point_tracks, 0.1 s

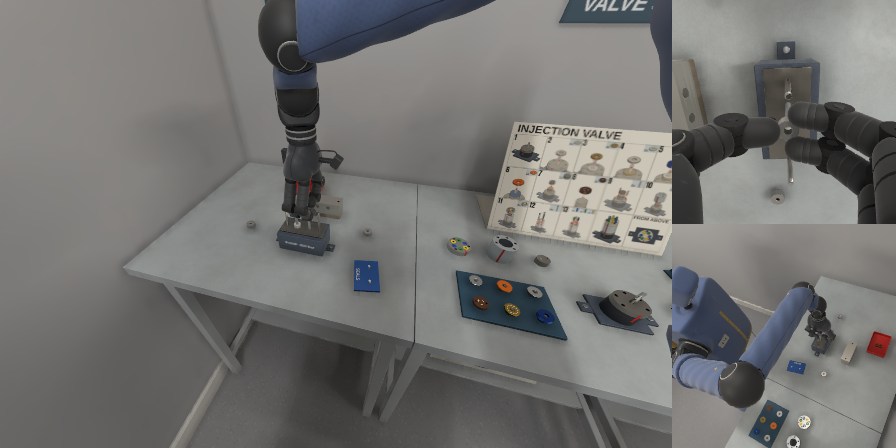R -67 -33 599, 1 76 65, -35 61 -71, 4, tips 0 -15 158, 15 12 160, -15 12 160. Base. Head 3 40. Camera 479, 0 -76 -65
0: (303.5, 165.5, 0.522)
1: (310.0, 206.9, 0.608)
2: (305.8, 212.4, 0.591)
3: (0.000, -0.015, 0.158)
4: (0.015, 0.012, 0.160)
5: (-0.015, 0.012, 0.160)
base: (0.000, 0.000, 0.000)
head: (0.053, 0.701)

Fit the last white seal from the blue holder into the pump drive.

0: (303.9, 169.4, 0.527)
1: (309.9, 210.3, 0.612)
2: (306.4, 214.9, 0.598)
3: (0.000, -0.012, 0.157)
4: (0.015, 0.010, 0.159)
5: (-0.015, 0.010, 0.159)
base: (0.000, 0.000, -0.001)
head: (0.055, 0.701)
